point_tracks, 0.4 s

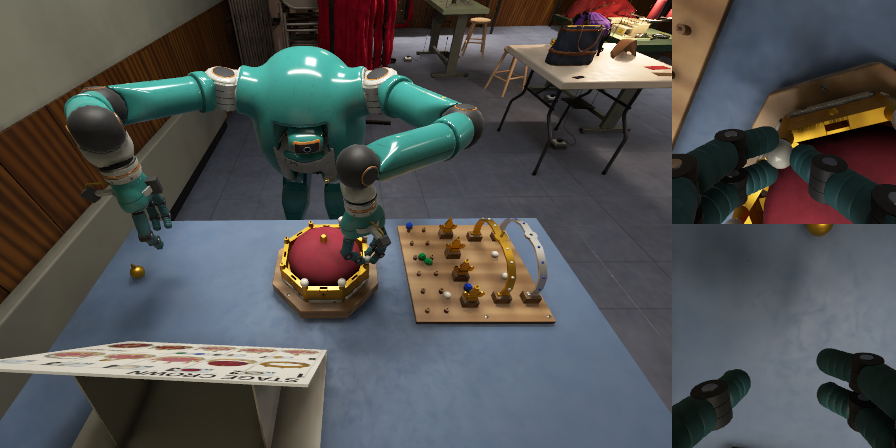R -374 18 640, 1 71 70, -27 -67 69, 40, tips 0 -29 146, 12 28 147, -12 28 147. L 65 72 656, 13 70 70, -90 38 -21, 6, tips 0 12 145, 12 -11 146, -12 -11 146. Base. Camera 1421, -2 -72 -70
0: (131.1, 186.4, 0.556)
1: (156.5, 241.7, 0.619)
2: (160.3, 222.1, 0.660)
3: (0.000, -0.029, 0.146)
4: (0.012, 0.028, 0.147)
5: (-0.012, 0.028, 0.147)
10: (361.2, 216.4, 0.572)
11: (359.7, 258.3, 0.653)
12: (370.2, 253.5, 0.659)
13: (0.000, 0.012, 0.145)
14: (0.012, -0.011, 0.146)
15: (-0.012, -0.011, 0.146)
base: (0.000, 0.000, 0.000)

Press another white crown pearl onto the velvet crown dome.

0: (131.2, 186.4, 0.556)
1: (156.5, 241.8, 0.619)
2: (160.4, 222.1, 0.660)
10: (361.0, 218.9, 0.576)
11: (360.7, 259.7, 0.658)
12: (368.8, 256.0, 0.663)
13: (0.000, 0.002, 0.141)
14: (0.012, -0.003, 0.143)
15: (-0.012, -0.003, 0.143)
